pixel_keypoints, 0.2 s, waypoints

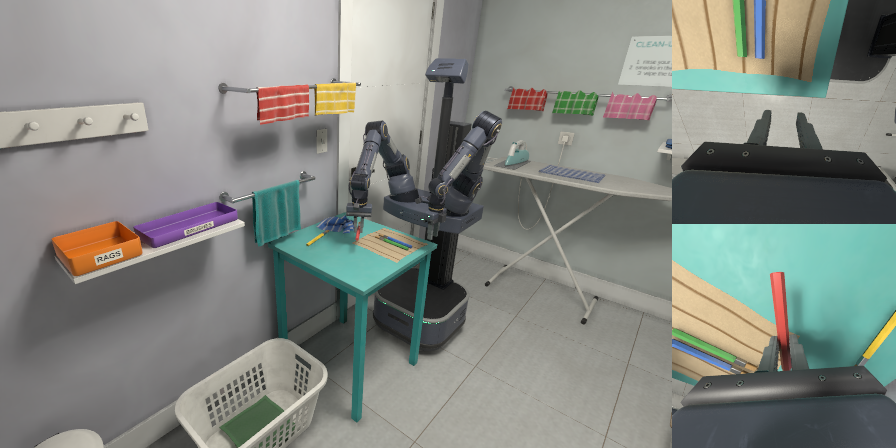R 102 26 1712, -1 92 40, -99 -6 11, 15. L 432 50 1686, -1 92 40, 70 -28 66, 36. Base. Camera 796, 1 -92 -40

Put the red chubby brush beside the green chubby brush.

R531469504532506505528507503 L598478500 B500500500
